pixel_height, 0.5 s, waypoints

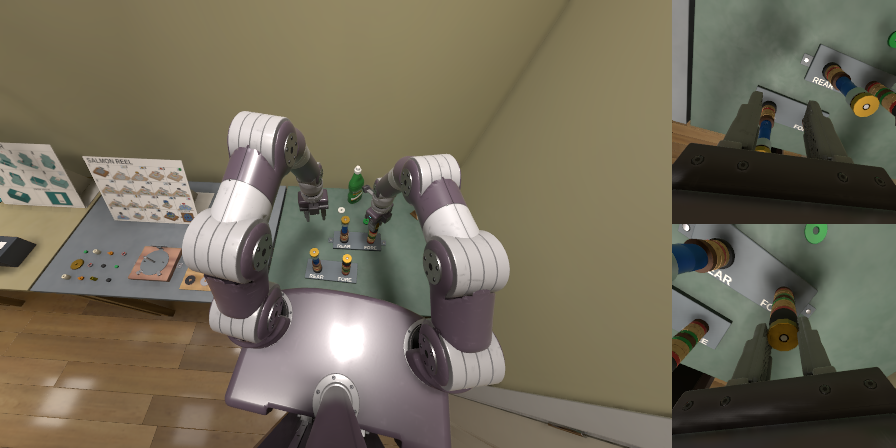R 154 758 454, 0 100 0, 75 0 67, 31. L -74 685 446, 0 100 0, 99 0 11, 46. Base. Camera 914, 0 86 52, 100 0 0

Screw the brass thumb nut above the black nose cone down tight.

R374224156500545501512 L315215230500500500501 B500500500
